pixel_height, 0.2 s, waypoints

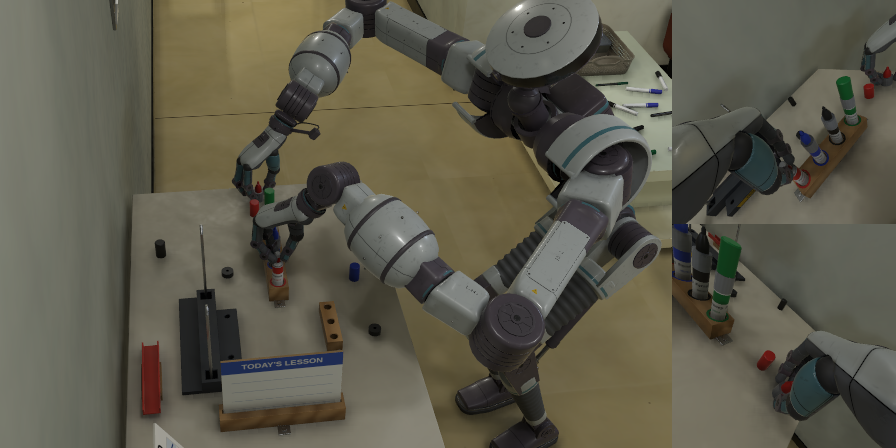R -145 1356 1839, 0 100 0, -88 0 -48, 19, tips 21 38 154, 34 77 155, 9 78 155. L -77 1259 1482, -1 100 0, 98 1 -17, 2, tips 21 -44 153, 34 -67 154, 9 -67 154. Base. Camera 1384, 2 62 78, 100 -4 0

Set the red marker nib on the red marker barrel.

R258190029500500500485t500505498i500498500m500498499 L278253123500500500498t500496499i499502499m500503499 B500500500
